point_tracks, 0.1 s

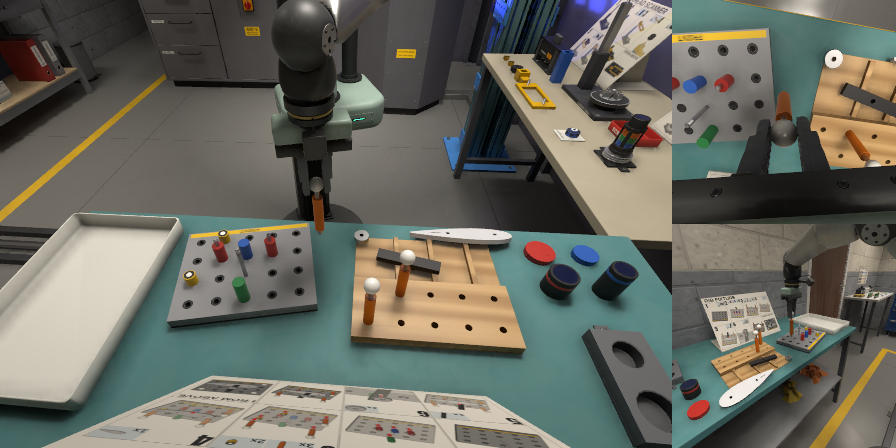R -33 -64 550, 3 72 69, 99 -13 10, 23. Base. Camera 538, -1 -71 -70
0: (309.7, 116.2, 0.467)
1: (302.4, 185.8, 0.548)
2: (328.2, 182.7, 0.553)
base: (0.000, 0.000, 0.000)

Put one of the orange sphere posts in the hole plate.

0: (288.2, 114.2, 0.505)
1: (290.4, 178.5, 0.588)
2: (301.9, 177.3, 0.590)
